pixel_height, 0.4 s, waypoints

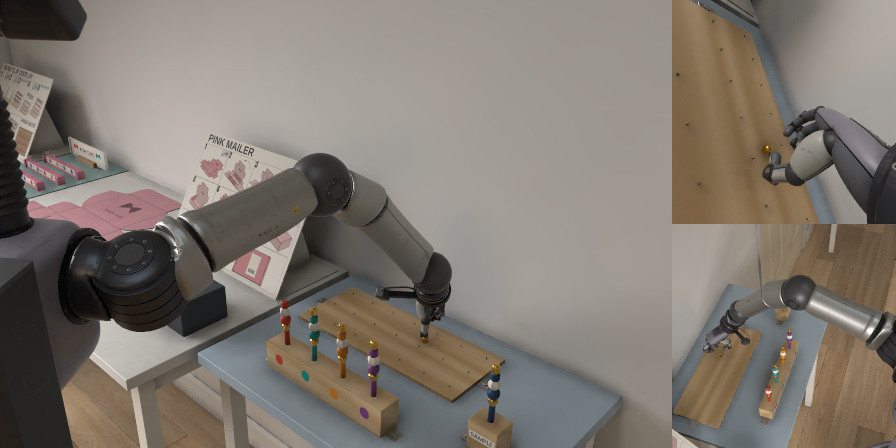R 164 735 1124, 0 100 0, 24 0 97, 17, tips 14 18 91, 14 60 91, 5 37 62, -8 34 55. Base. Camera 764, -1 41 91, 100 1 0

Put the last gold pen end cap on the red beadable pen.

R425341000500500500493t500505500i500494500m500500500r500500499 B500500500
